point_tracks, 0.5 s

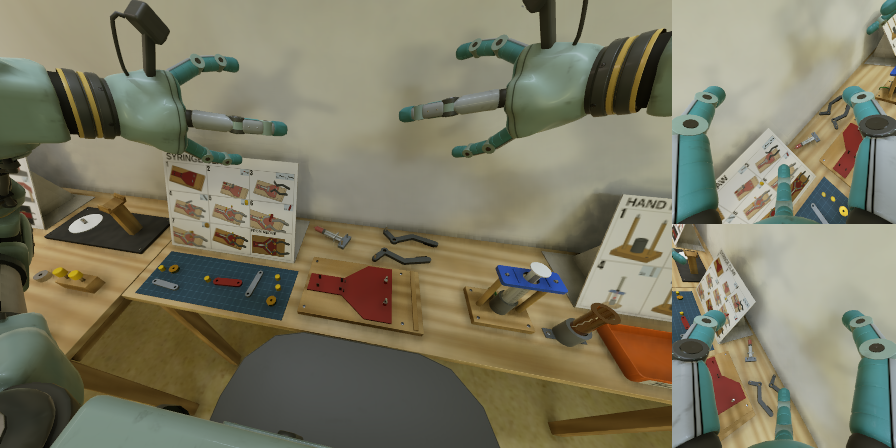R 161 -168 327, -53 -26 81, 84 -33 44, 141, tips 0 -78 147, 68 39 147, -68 39 147. L -137 -157 340, 65 -25 72, 74 40 -54, 141, tips 0 79 147, 68 -39 147, -68 -39 147. Base. Camera 581, 0 -71 -71
0: (555.6, 88.1, 0.230)
1: (407.8, 113.5, 0.292)
2: (477.3, 101.8, 0.362)
3: (0.000, -0.078, 0.147)
4: (0.068, 0.039, 0.147)
5: (-0.068, 0.039, 0.147)
10: (144.2, 110.3, 0.254)
11: (276.6, 127.9, 0.297)
12: (219.1, 111.6, 0.383)
13: (0.000, 0.079, 0.147)
14: (0.068, -0.039, 0.147)
15: (-0.068, -0.039, 0.147)
base: (0.000, 0.000, 0.000)

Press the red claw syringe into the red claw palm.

0: (556.4, 145.7, 0.292)
1: (447.3, 176.2, 0.386)
2: (494.5, 155.7, 0.424)
3: (0.000, -0.063, 0.147)
4: (0.048, 0.028, 0.147)
5: (-0.048, 0.028, 0.147)
10: (144.9, 110.2, 0.254)
11: (268.8, 125.5, 0.307)
12: (225.0, 113.0, 0.373)
13: (0.000, 0.063, 0.147)
14: (0.049, -0.028, 0.147)
15: (-0.049, -0.028, 0.147)
